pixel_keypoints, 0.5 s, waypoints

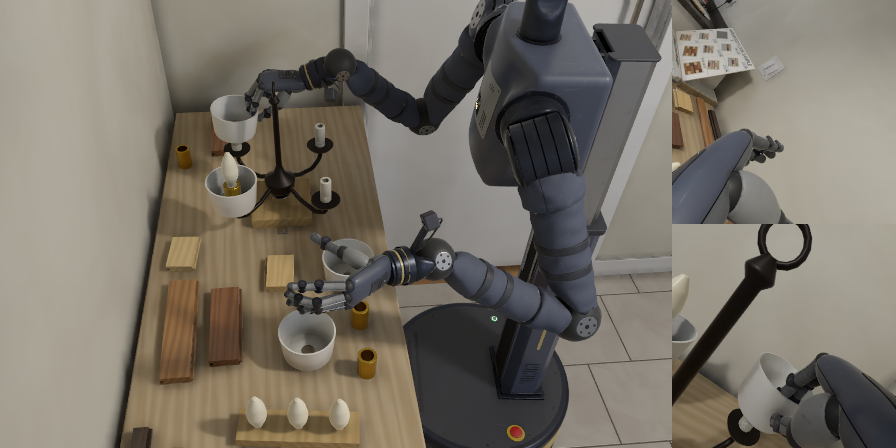R -182 -251 1499, -54 64 54, -84 -33 -44, 1, tips 15 37 124, 24 52 125, 6 54 125, -10 43 56, -22 41 51. L -48 63 1040, -95 -28 10, 27 -66 70, 96, tips 15 12 123, 21 -106 124, 4 -106 125, -13 -107 122, -28 -104 102. Base. Camera 1894, 0 -72 -69

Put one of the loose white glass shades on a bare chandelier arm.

R447283506423343504418340506t502516494i498494498m500493496r500499500l500500500 L541590500 B500500500
